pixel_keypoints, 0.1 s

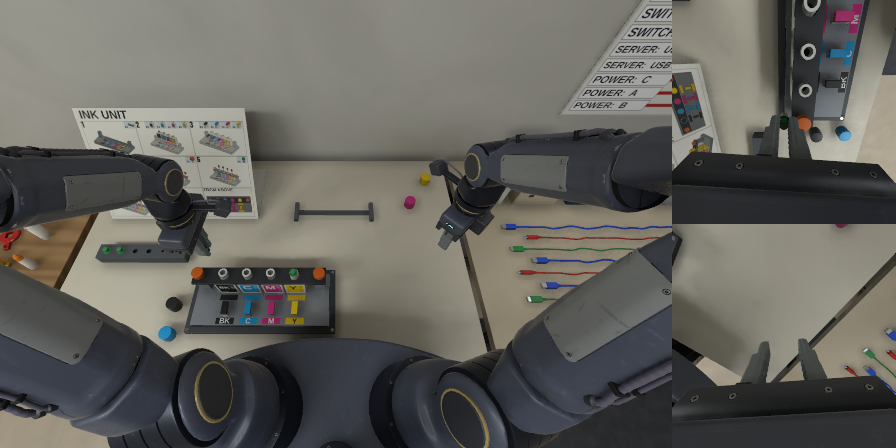R 245 28 663, 0 54 84, 73 -58 37, 35. L -286 50 669, 0 54 84, -8 84 -54, 10. Base. Head 0 57. Camera 1546, 0 -54 -84

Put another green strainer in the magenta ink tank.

R633468500 L373494482390547489394535481 B500500500
